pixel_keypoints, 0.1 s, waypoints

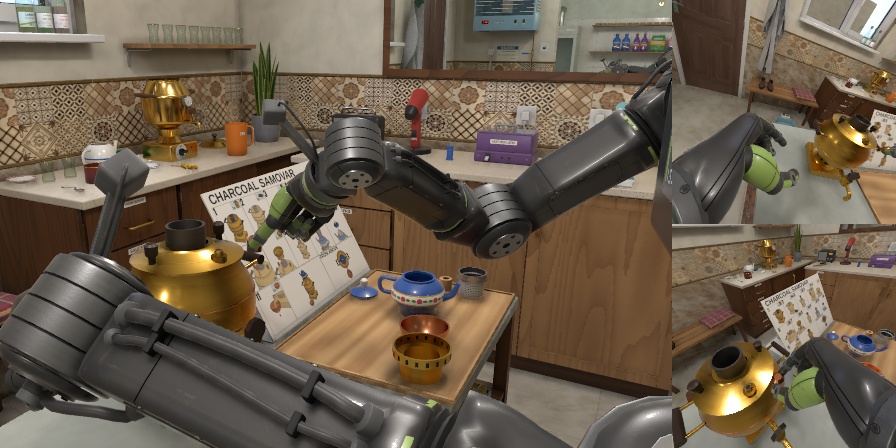R -106 23 821, -64 72 27, 9 -28 96, 6, tips 18 33 124, 17 62 125, 7 45 62, -10 43 56, -22 42 51. L -201 98 530, 19 33 93, 97 7 -22, 24, tips 15 -20 124, 15 -74 125, 7 -44 74, -10 -40 66, -22 -39 59. Base. Camera 1279, 0 -96 -28

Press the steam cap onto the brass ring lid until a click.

R446411477391514480394508474t502521492i502479492m500499501r500500500l500500500 L189620501302666500253657502t500501500i500500500m500500500r500500500l500500500 B500500500
